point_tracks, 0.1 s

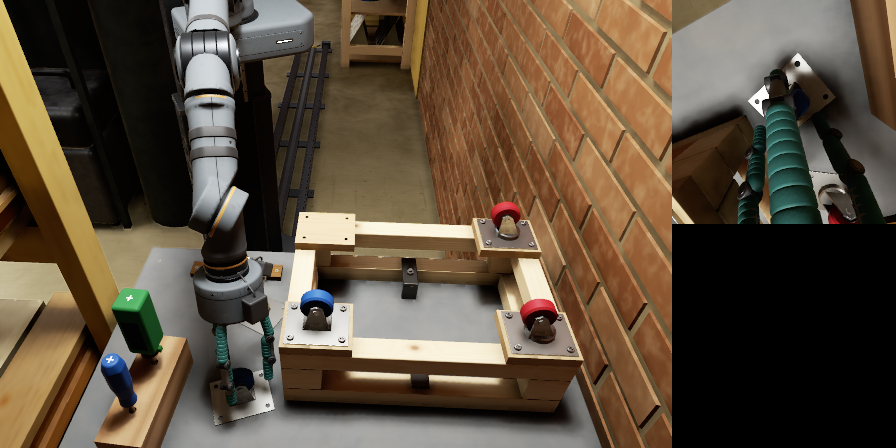R -153 250 818, 3 91 42, -96 15 -25, 70. Base. Camera 775, 1 -76 -65
0: (232.6, 315.2, 0.768)
1: (268.3, 370.5, 0.829)
2: (213.1, 382.6, 0.807)
base: (0.000, 0.000, 0.000)

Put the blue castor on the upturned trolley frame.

0: (233.7, 321.6, 0.772)
1: (269.1, 376.4, 0.833)
2: (214.2, 388.6, 0.811)
